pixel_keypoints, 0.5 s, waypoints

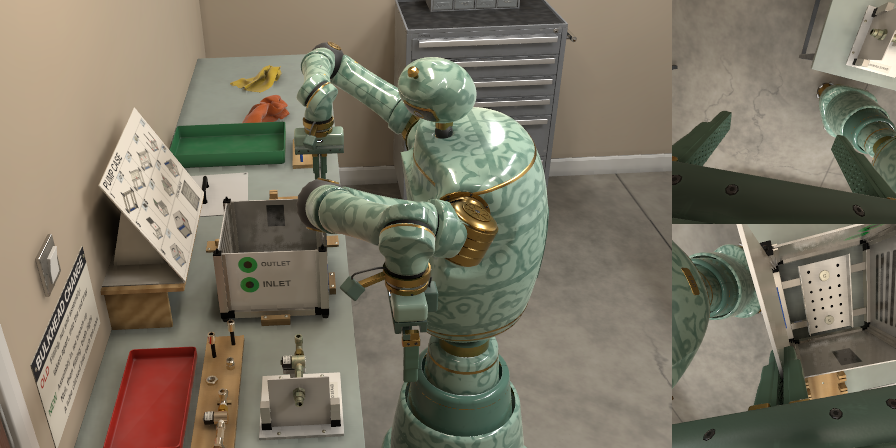R -37 -108 1847, 2 85 53, -100 4 -2, 3. L 107 191 1218, 3 85 52, -5 -52 85, 110. Base. Camera 1187, -3 -85 -52

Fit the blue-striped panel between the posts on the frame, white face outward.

R483417528488483527482483527 L569588500 B500500500
